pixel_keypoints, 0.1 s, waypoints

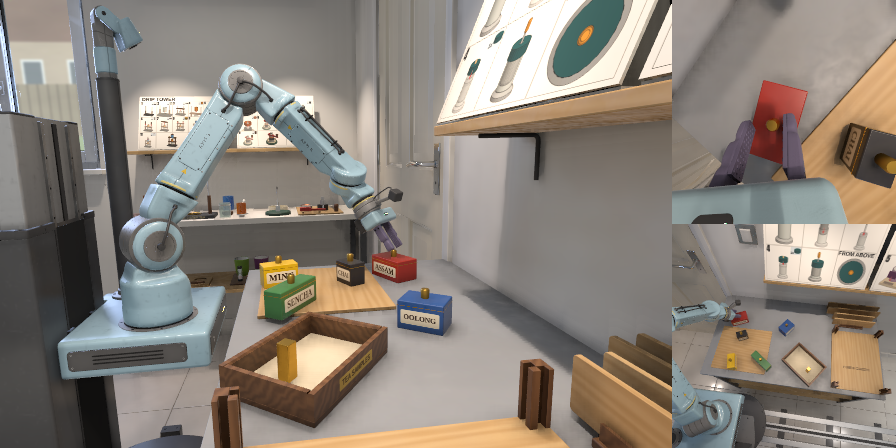R 127 50 979, 51 84 -18, -53 15 -83, 34. Base. Camera 291, -2 -99 -16

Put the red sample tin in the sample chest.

R527473504557533500549539507 B500500500
